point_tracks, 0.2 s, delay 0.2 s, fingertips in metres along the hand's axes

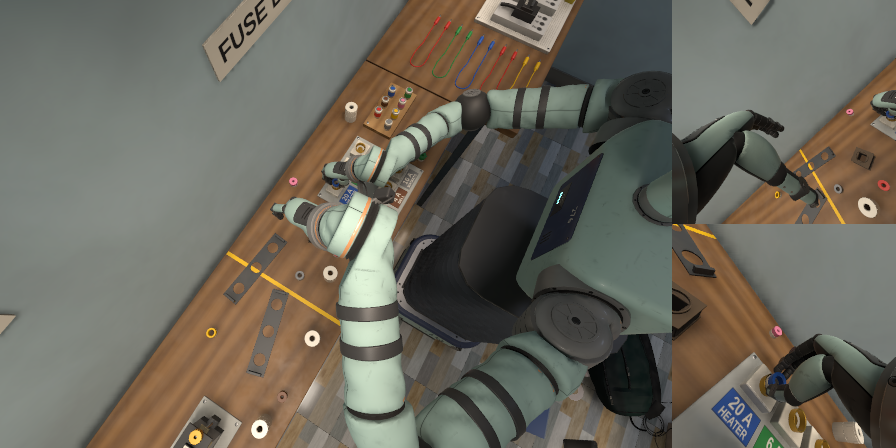R -2 -113 878, 0 23 97, -91 -41 9, 16, tips 12 23 104, 18 51 105, 3 52 105. L -50 2 560, -2 30 96, 86 49 -14, 81, tips 13 10 103, 18 -89 104, 3 -90 105. Base. Camera 860, 2 -30 -95
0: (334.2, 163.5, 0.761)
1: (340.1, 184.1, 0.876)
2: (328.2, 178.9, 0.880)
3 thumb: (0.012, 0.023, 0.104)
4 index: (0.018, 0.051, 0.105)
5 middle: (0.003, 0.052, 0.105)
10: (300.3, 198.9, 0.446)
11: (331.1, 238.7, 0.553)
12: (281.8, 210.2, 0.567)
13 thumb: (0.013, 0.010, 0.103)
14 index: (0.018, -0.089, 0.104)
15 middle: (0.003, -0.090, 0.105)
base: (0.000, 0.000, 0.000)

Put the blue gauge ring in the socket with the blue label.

0: (336.4, 160.3, 0.770)
1: (337.9, 183.2, 0.883)
2: (331.0, 180.1, 0.885)
3 thumb: (0.012, 0.035, 0.101)
4 index: (0.017, 0.046, 0.103)
5 middle: (0.004, 0.047, 0.103)
10: (300.1, 198.4, 0.446)
11: (331.0, 238.4, 0.553)
12: (281.7, 209.9, 0.567)
